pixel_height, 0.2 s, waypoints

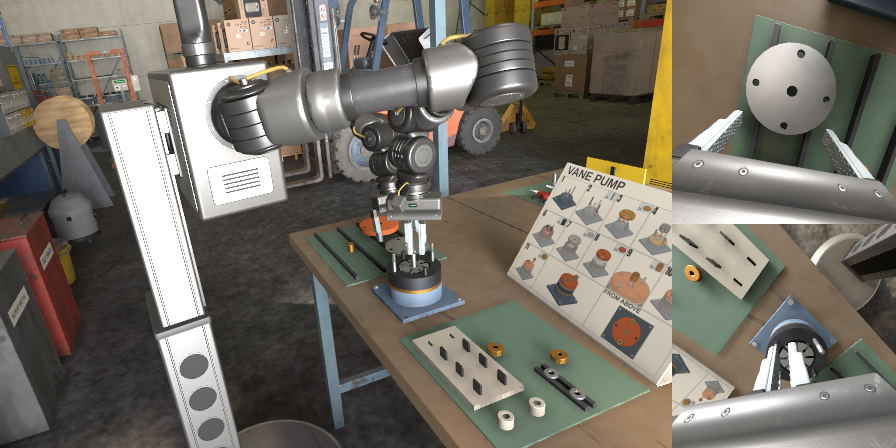R 128 425 894, 0 100 0, -97 0 25, 14. L 126 535 1242, 9 97 -23, -93 0 -36, 110. Base. Camera 575, -4 37 93, 99 11 0

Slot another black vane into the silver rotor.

R427265130500483500504 L397232040500500500500 B500500500
